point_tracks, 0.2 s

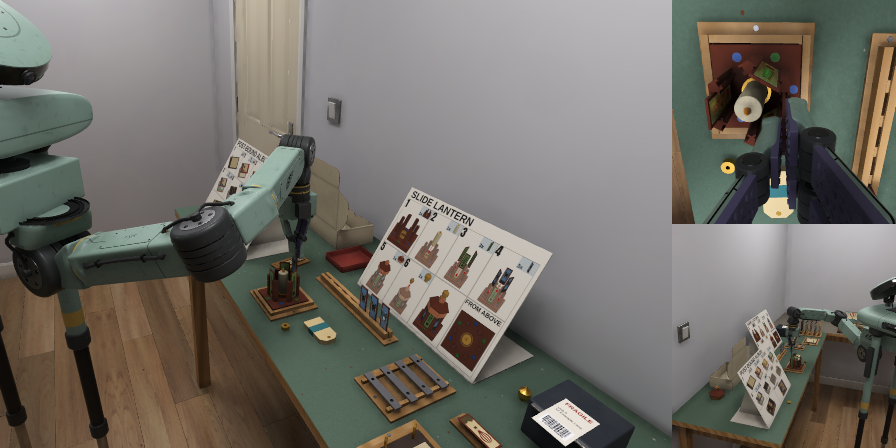R -100 63 1062, -6 92 39, 86 -15 49, 1. Base. Camera 1438, 6 -92 -39
0: (295.1, 202.7, 1.016)
1: (290.0, 249.6, 1.057)
2: (297.9, 248.1, 1.067)
base: (0.000, 0.000, 0.000)

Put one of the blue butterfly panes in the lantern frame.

0: (294.9, 205.3, 1.017)
1: (290.2, 251.9, 1.059)
2: (297.5, 250.4, 1.069)
